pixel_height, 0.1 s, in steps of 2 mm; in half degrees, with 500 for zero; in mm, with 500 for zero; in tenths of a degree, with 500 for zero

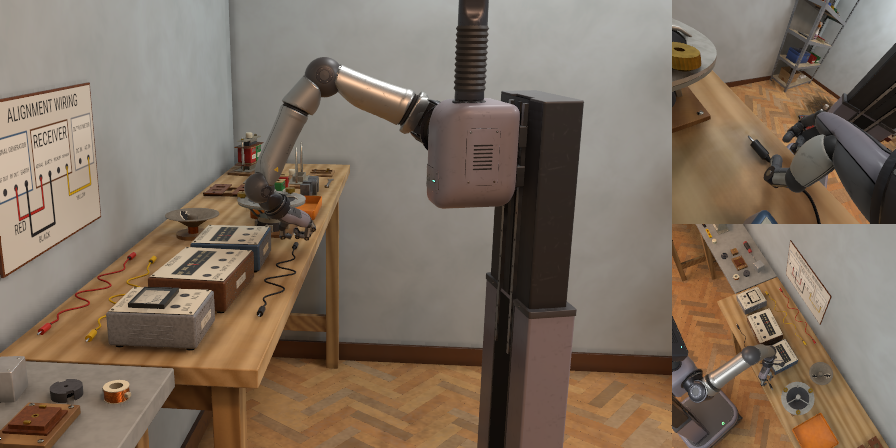R -99 528 1787, -9 91 41, 98 0 20, 13, tips 14 22 90, 14 57 91, 5 37 62, -9 34 56. Base. Camera 1418, 0 26 96, 100 0 0

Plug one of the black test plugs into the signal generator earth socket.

R296245434500499500500t500500500i499500500m500500500r500501499 B500500500
